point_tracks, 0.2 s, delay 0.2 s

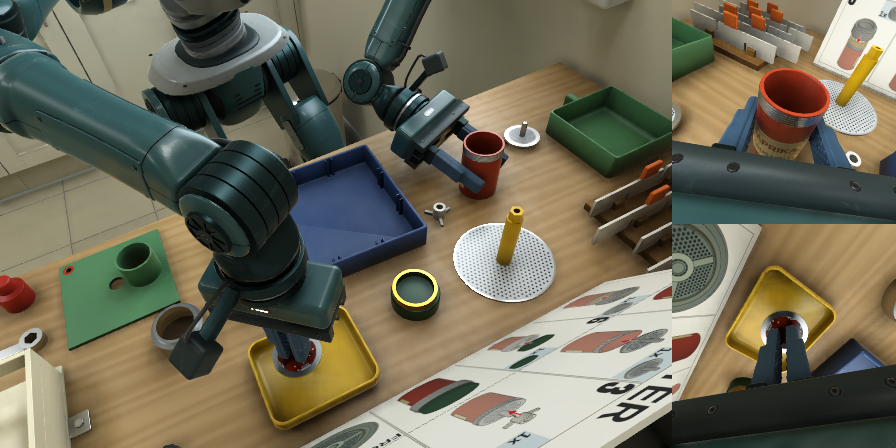R -42 121 478, 11 66 75, -95 -15 27, 7. L 202 -73 650, 74 63 -24, -66 61 -44, 50. Camera 496, -10 -66 -75
0: (266.7, 274.7, 0.389)
1: (305.0, 348.0, 0.474)
2: (279.9, 342.1, 0.482)
10: (415.3, 117.6, 0.679)
11: (470.9, 184.0, 0.635)
12: (498.4, 154.7, 0.666)

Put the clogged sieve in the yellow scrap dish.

0: (286.2, 285.1, 0.407)
1: (316.6, 353.1, 0.494)
2: (298.3, 348.8, 0.499)
10: (415.3, 117.6, 0.679)
11: (473.3, 181.2, 0.638)
12: (496.0, 157.1, 0.663)
